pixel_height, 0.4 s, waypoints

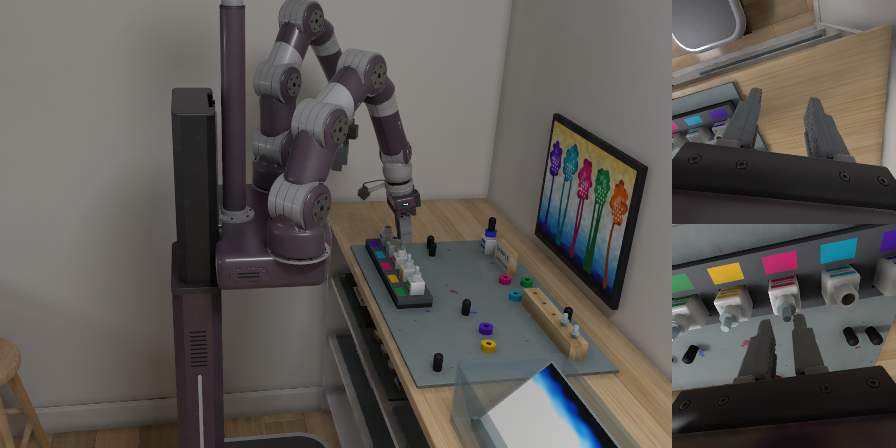R 203 778 1743, 17 98 4, -19 0 98, 22. L 39 694 2038, 0 100 0, 28 0 96, 46. Base. Camera 898, 2 40 92, 100 -4 0

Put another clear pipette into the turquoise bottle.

R452251126500500500508 L339162204 B500500500
